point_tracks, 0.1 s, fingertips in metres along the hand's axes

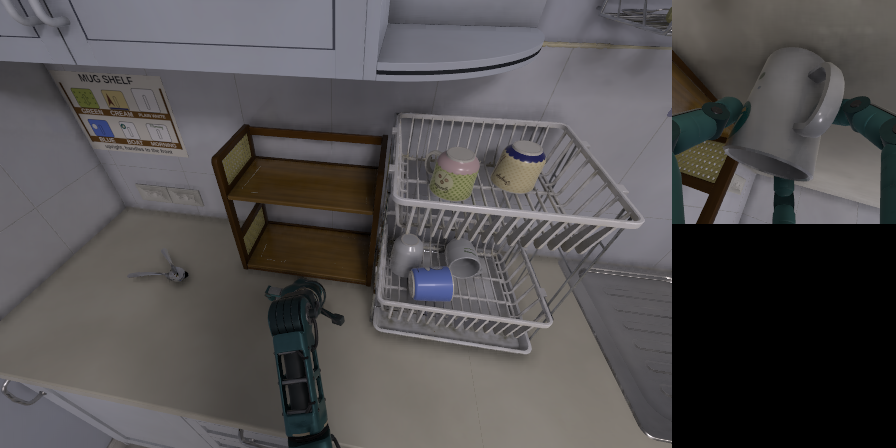R -118 203 761, -40 32 86, -75 43 -51, 70, tips 0 -44 152, 36 21 152, -38 22 152. Base. Head -1 41. Camera 725, 0 -75 -66
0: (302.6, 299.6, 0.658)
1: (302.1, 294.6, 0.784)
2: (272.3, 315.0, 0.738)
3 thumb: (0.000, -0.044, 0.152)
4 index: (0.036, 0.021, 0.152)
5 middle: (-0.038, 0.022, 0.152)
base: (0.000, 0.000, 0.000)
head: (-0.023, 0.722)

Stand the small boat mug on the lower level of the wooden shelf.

0: (302.7, 299.6, 0.658)
1: (299.1, 296.6, 0.779)
2: (275.8, 312.6, 0.743)
3 thumb: (0.000, -0.014, 0.142)
4 index: (0.002, 0.002, 0.136)
5 middle: (-0.002, 0.001, 0.137)
